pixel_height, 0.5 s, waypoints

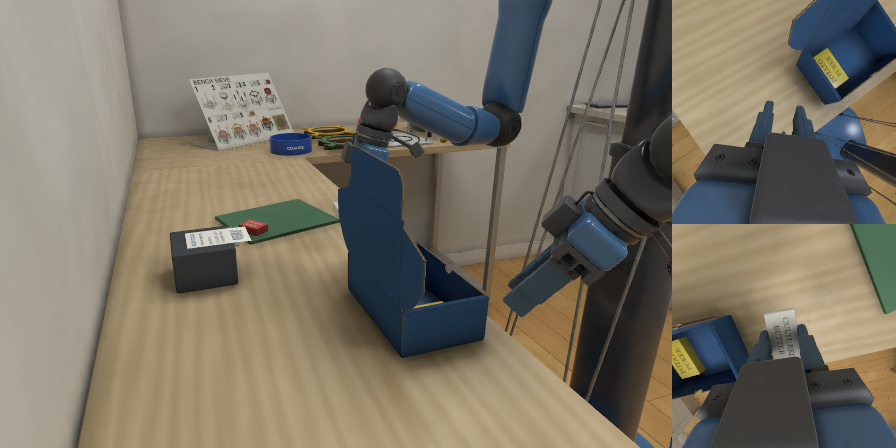R 32 313 937, -26 96 -5, -21 0 98, 39. L 210 281 514, -53 81 26, 44 0 90, 30. Base. Camera 432, 0 35 94, 100 1 0

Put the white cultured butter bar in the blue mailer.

R390238112500485499498 L521293151 B500500500
